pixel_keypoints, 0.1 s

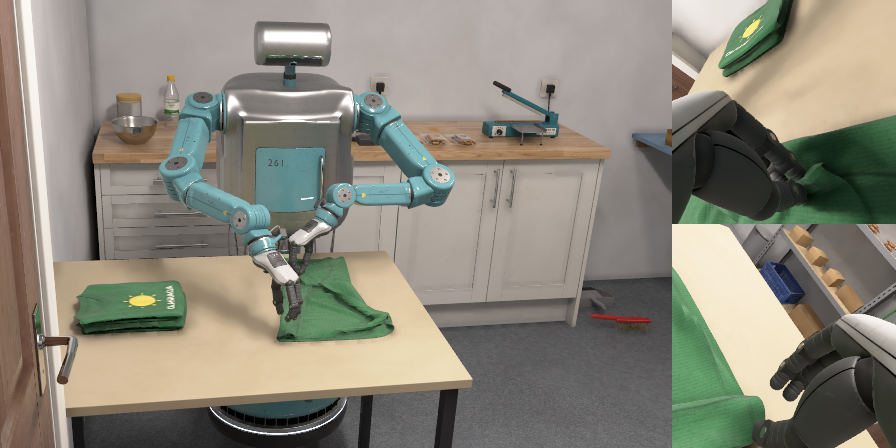R -111 195 1728, 3 97 26, 61 19 -77, 30, tips 15 25 124, 21 69 125, 4 69 126. L -98 118 2042, -11 95 30, 75 -11 65, 0, tips 13 -38 124, 21 -50 126, 4 -51 124. Base. Camera 856, 5 -94 -35

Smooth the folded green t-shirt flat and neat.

R447552500442623501457635499t500500501i500500500m500499500 L467500500468563503454567494t502514500i500480500m500484501 B500500500
